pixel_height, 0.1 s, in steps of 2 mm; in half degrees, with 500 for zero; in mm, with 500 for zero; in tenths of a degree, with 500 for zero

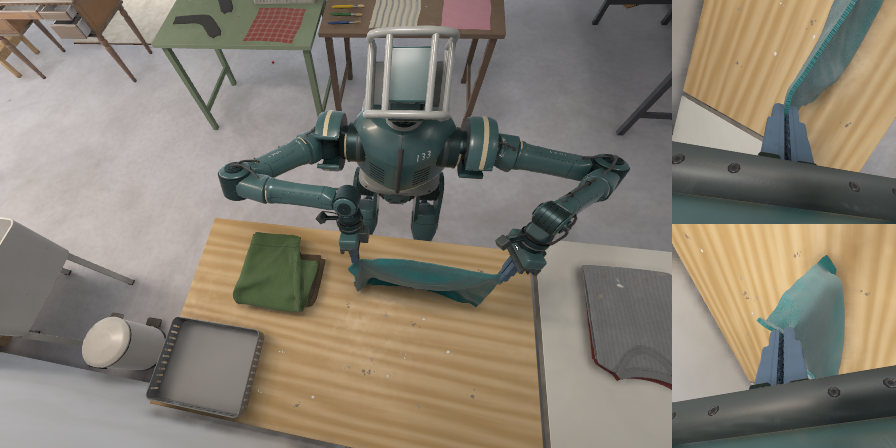R -47 911 331, 3 93 -37, 16 37 92, 3. L 346 908 265, -27 90 -35, -2 36 93, 3. Base. Camera 2035, -10 90 43, 99 11 0

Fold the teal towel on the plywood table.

R354264553500500500499 L501282555499500500497
